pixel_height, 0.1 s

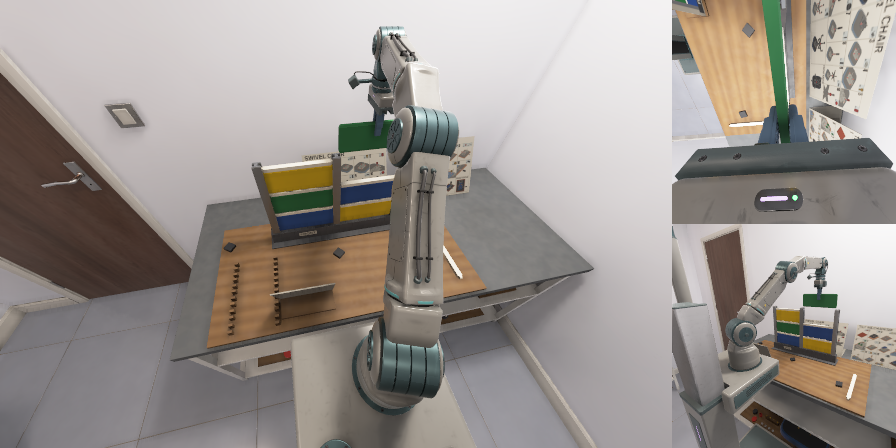R 133 355 712, 0 100 1, -20 -1 98, 12. Base. Head -11 49. Camera 855, 0 76 65, 100 0 0

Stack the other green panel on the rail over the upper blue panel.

R375131495499500500488 E501500
